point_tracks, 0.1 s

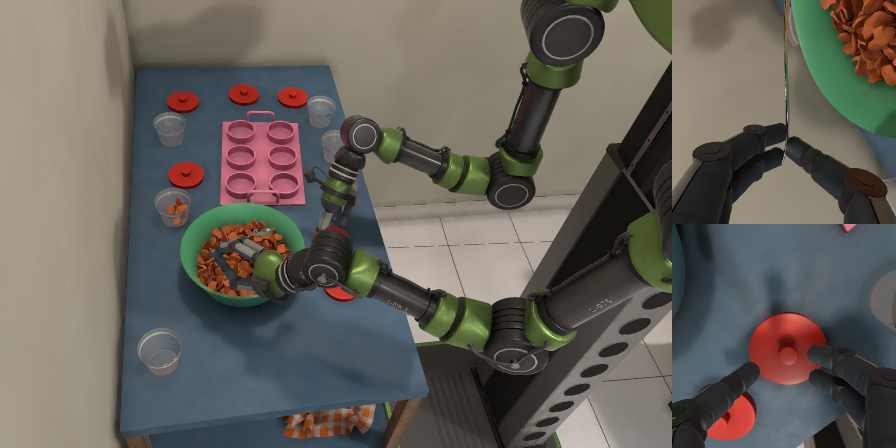R -9 6 1335, -11 66 75, 49 -62 62, 40, tips 0 -29 145, 12 28 146, -12 28 146. L -213 60 1099, -86 -28 42, -12 92 38, 0, tips 0 8 144, 12 -5 146, -12 -5 146. Base. Camera 1839, 11 -66 -75
0: (336.9, 188.6, 1.246)
1: (324.3, 234.3, 1.317)
2: (337.5, 217.7, 1.354)
3: (0.000, -0.029, 0.145)
4: (0.012, 0.028, 0.146)
5: (-0.012, 0.028, 0.146)
10: (273.1, 275.8, 1.048)
11: (220.1, 259.9, 1.102)
12: (220.5, 250.2, 1.095)
13: (0.000, 0.008, 0.144)
14: (0.012, -0.005, 0.146)
15: (-0.012, -0.005, 0.146)
base: (0.000, 0.000, 0.000)

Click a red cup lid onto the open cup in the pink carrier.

0: (336.6, 197.4, 1.267)
1: (324.2, 241.9, 1.337)
2: (337.2, 225.4, 1.374)
10: (273.1, 275.6, 1.048)
11: (220.1, 259.8, 1.103)
12: (220.6, 250.1, 1.095)
13: (0.000, -0.015, 0.132)
14: (0.012, 0.018, 0.132)
15: (-0.012, 0.019, 0.131)
